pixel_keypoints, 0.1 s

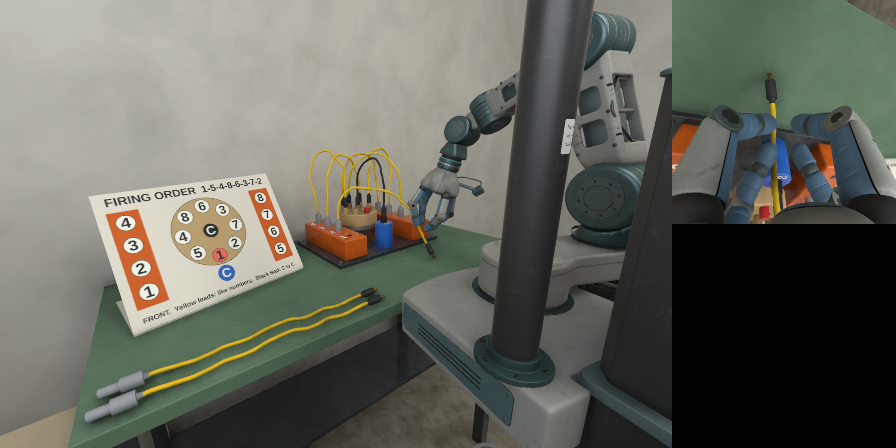R 258 -4 868, -27 90 34, -96 -20 -21, 30, tips 0 -24 158, 24 0 158, 0 24 157, -24 0 157. Base. Camera 355, -5 -96 -27

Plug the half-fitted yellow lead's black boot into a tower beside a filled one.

R605435497597497499579491496t500498500i502500500m500502500r498500500
